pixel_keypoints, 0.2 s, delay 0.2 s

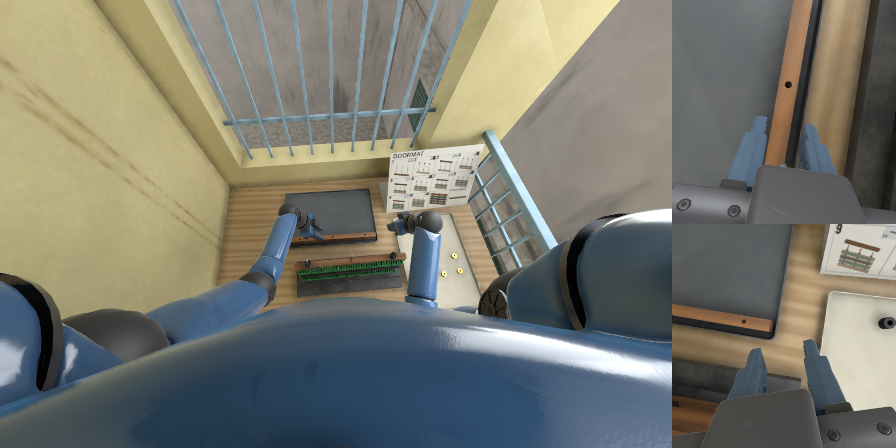R 233 5 881, -18 3 98, 92 -36 18, 38. L -72 43 989, 43 37 82, 8 89 -44, 33. Base. Camera 988, 0 -44 -90

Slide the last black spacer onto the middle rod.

R585501584564501577577497571 L468498500 B500500500
